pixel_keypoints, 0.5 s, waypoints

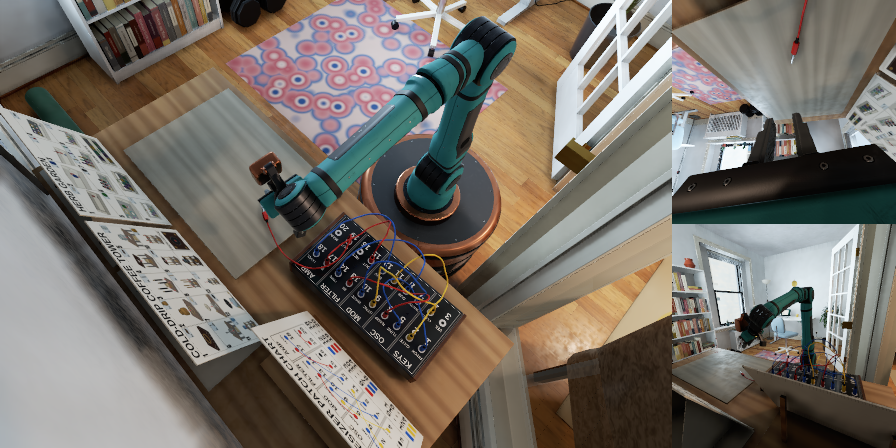R -158 -88 1053, -38 -23 90, -79 58 -19, 24. Base. Camera 1113, 6 -44 -89

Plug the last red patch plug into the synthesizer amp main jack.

R428509632436478615421481618 B500500500
